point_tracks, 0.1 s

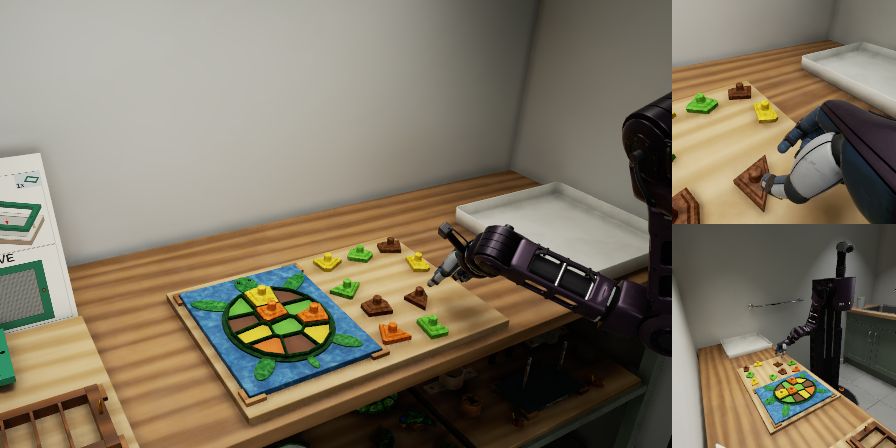R 184 97 1171, -57 58 58, 43 -39 82, 15, tips 13 20 104, 13 59 105, 6 37 62, -9 34 55, -18 33 50. Base. Camera 679, 4 -89 -45
0: (481.4, 238.5, 1.102)
1: (432.4, 280.2, 1.157)
2: (438.2, 271.5, 1.186)
3: (0.013, 0.020, 0.104)
4: (0.013, 0.059, 0.105)
5: (0.006, 0.037, 0.062)
6: (-0.009, 0.034, 0.055)
7: (-0.018, 0.033, 0.050)
base: (0.000, 0.000, 0.000)

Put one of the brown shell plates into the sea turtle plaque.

0: (481.0, 238.8, 1.102)
1: (432.2, 280.5, 1.157)
2: (437.9, 271.8, 1.186)
4: (0.013, 0.058, 0.105)
